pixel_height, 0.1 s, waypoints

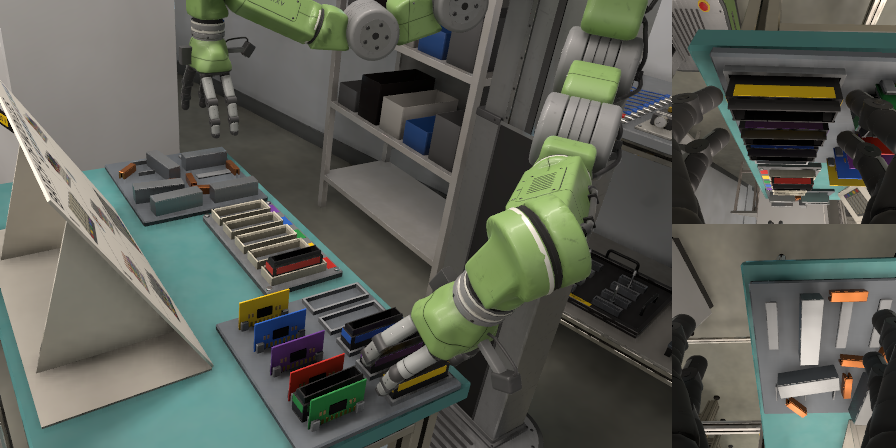R -201 445 1121, 0 100 0, 54 0 -84, 126, tips 18 -74 147, 18 74 147, -18 74 147, -18 -74 147. L 141 497 547, -24 89 38, -85 0 -53, 91, tips 18 53 146, 18 -53 147, -18 -53 146, -18 53 146. Base. Camera 542, 5 51 86, 100 -10 0

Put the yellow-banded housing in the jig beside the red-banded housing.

R208115097 L414357046500500500487t500492500i500509500m500505500r500494500 B501499500
